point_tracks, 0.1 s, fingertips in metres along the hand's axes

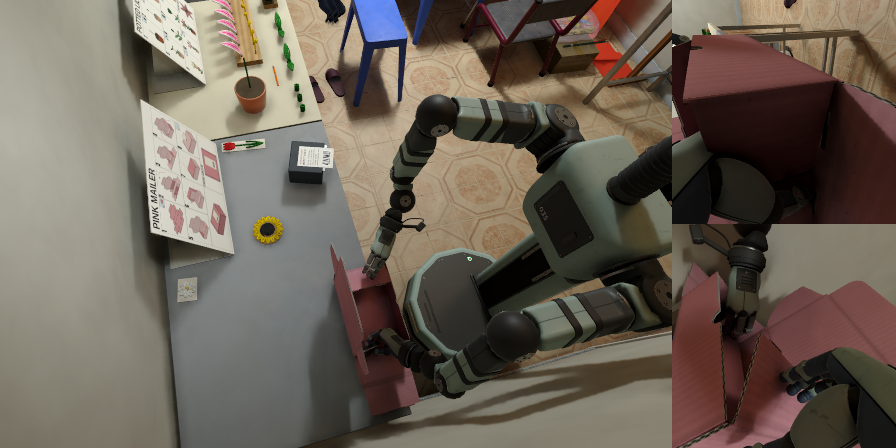R 110 118 1121, -32 68 66, -28 60 -75, 63, tips 13 2 105, 17 80 107, 3 75 105, -10 77 102. L 102 345 1101, -67 48 56, 27 87 -42, 0, tips 13 -31 104, 18 -42 105, 4 -41 103, -11 -39 101. Base. Camera 1161, 4 -41 -91
0: (391.1, 236.7, 1.042)
1: (376.6, 254.8, 1.153)
2: (370.6, 274.5, 1.090)
3 thumb: (0.013, 0.002, 0.105)
4 index: (0.017, 0.080, 0.107)
5 middle: (0.003, 0.075, 0.105)
6 ring: (-0.010, 0.077, 0.102)
10: (404.6, 332.3, 1.034)
11: (372.7, 349.8, 1.097)
12: (370.5, 342.7, 1.105)
13 thumb: (0.013, -0.031, 0.104)
14 index: (0.018, -0.042, 0.105)
15 middle: (0.004, -0.041, 0.103)
16 ring: (-0.011, -0.039, 0.101)
base: (0.000, 0.000, 0.000)

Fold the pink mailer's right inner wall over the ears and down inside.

0: (390.0, 238.8, 1.048)
1: (373.8, 256.6, 1.156)
2: (370.2, 276.1, 1.096)
3 thumb: (0.013, 0.007, 0.105)
4 index: (0.017, 0.086, 0.105)
5 middle: (0.003, 0.070, 0.105)
6 ring: (-0.010, 0.072, 0.102)
10: (405.0, 332.8, 1.040)
11: (373.1, 350.1, 1.103)
12: (370.9, 343.0, 1.111)
13 thumb: (0.017, -0.047, 0.098)
14 index: (0.017, -0.034, 0.102)
15 middle: (0.004, -0.039, 0.102)
16 ring: (-0.010, -0.037, 0.100)
